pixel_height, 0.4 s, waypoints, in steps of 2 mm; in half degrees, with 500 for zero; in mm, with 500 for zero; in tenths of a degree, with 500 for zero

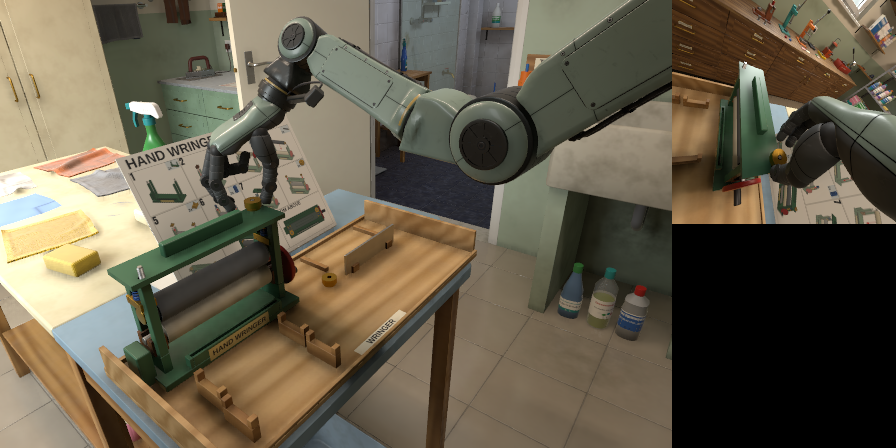R -164 293 700, -1 100 1, -97 0 -25, 41, tips 16 25 149, 31 85 150, 8 85 150, -14 48 80. Base. Camera 1282, -2 45 89, 100 4 0

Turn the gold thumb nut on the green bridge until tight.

R219202494499500499495t504505500i500501500m500500500r500500500 B500500500
